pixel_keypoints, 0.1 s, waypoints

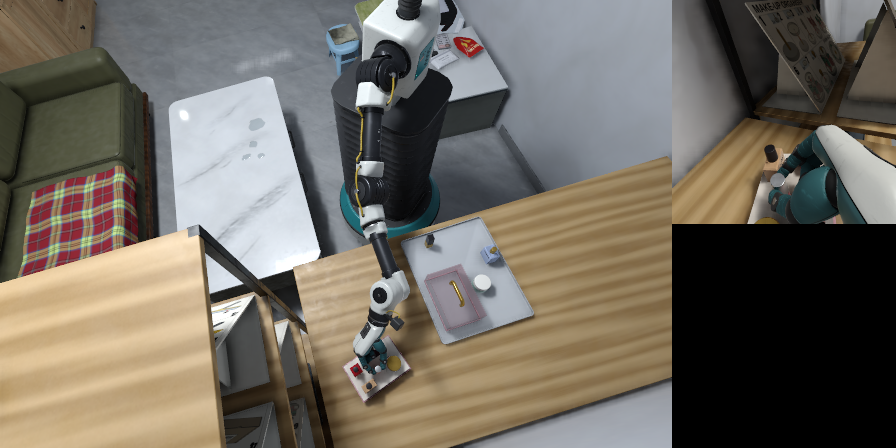R 117 407 972, 36 88 31, -91 41 -10, 5, tips 15 32 124, 15 60 126, 7 45 63, -11 43 56, -22 42 51. Base. Camera 1141, -10 -43 -90

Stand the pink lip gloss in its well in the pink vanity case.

R526664499543711499537715500t501508498i501492498m500500501r500500500l500500500 B500500500
